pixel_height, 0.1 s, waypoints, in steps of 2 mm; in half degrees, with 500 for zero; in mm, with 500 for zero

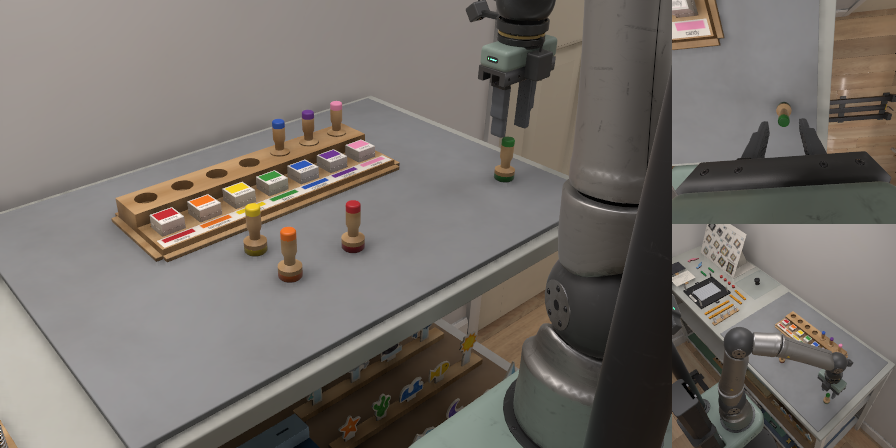R 249 413 974, 0 100 0, 77 0 64, 42. Camera 1371, -1 51 86, 100 1 0

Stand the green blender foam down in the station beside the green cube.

R508136469500501500500
